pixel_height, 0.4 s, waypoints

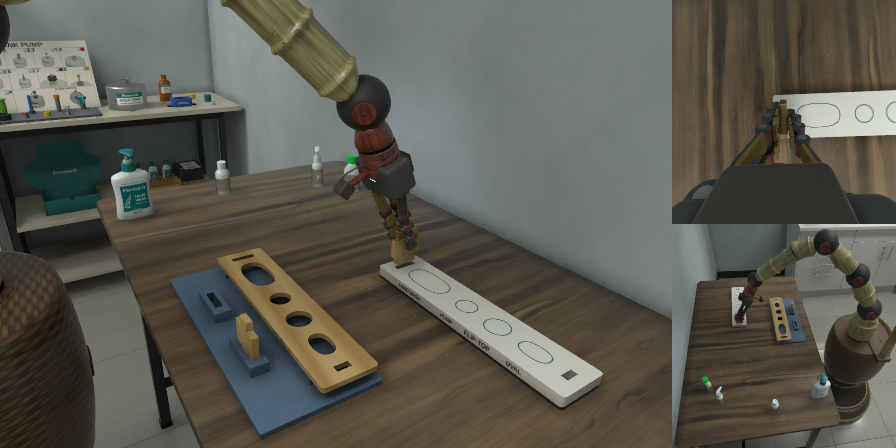R 137 385 788, 34 92 22, 53 0 -85, 9. Base. Camera 465, 1 41 91, 100 -2 0

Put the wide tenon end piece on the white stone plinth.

R405240073500500500491 B500500500
